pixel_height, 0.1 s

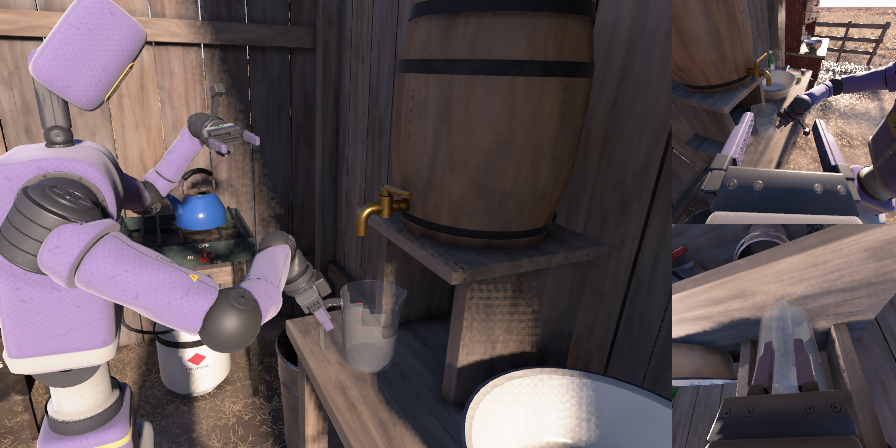R -9 456 736, 49 86 11, -22 0 98, 22. L -202 157 935, 65 10 -75, -76 12 -64, 68. Camera 566, 1 33 94, 100 -2 0

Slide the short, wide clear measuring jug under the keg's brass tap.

R314324108500500500478 L238143409500500500500
